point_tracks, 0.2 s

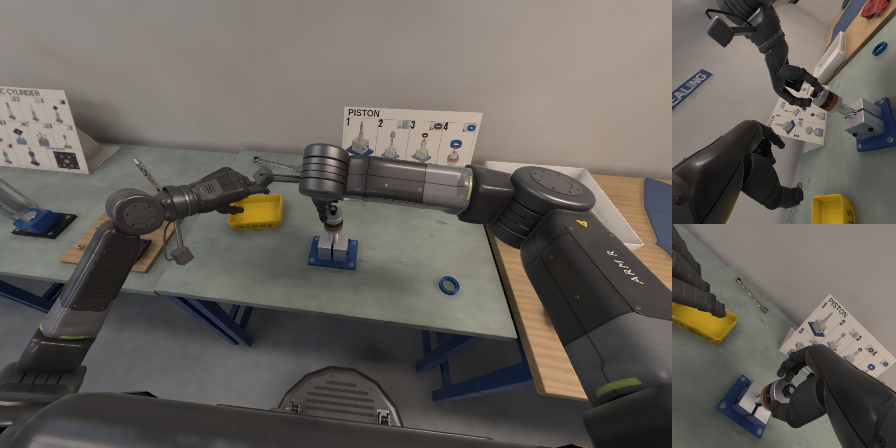R -27 -34 583, 0 63 78, 4 -78 63, 35, tips 14 23 124, 24 72 125, 6 73 126, -10 40 66, -21 39 60. L -197 -56 583, 21 5 98, -83 54 15, 43, tips 15 -7 125, 15 -86 126, 6 -44 74, -10 -40 66, -22 -39 60. Base. Head 6 50. Camera 640, 0 -62 -78
0: (321.0, 167.8, 0.490)
1: (322.5, 217.5, 0.566)
2: (324.2, 200.2, 0.600)
3: (0.014, 0.023, 0.124)
4: (0.024, 0.072, 0.125)
5: (0.006, 0.073, 0.126)
6: (-0.010, 0.040, 0.066)
7: (-0.021, 0.039, 0.060)
10: (216.6, 190.3, 0.466)
11: (241.0, 206.7, 0.588)
12: (261.7, 192.0, 0.578)
13: (0.015, -0.007, 0.125)
14: (0.015, -0.086, 0.126)
15: (0.006, -0.044, 0.074)
16: (-0.010, -0.040, 0.066)
17: (-0.022, -0.039, 0.060)
base: (0.000, 0.000, 0.000)
head: (0.098, 0.879)

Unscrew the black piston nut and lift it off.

0: (331.1, 160.3, 0.503)
1: (331.2, 209.5, 0.580)
2: (332.3, 193.4, 0.614)
3: (0.014, 0.023, 0.125)
4: (0.024, 0.071, 0.125)
5: (0.007, 0.071, 0.125)
6: (-0.010, 0.040, 0.065)
10: (215.5, 190.4, 0.466)
11: (240.2, 206.8, 0.588)
12: (260.8, 192.1, 0.578)
14: (0.015, -0.086, 0.125)
15: (0.006, -0.044, 0.075)
17: (-0.021, -0.039, 0.060)
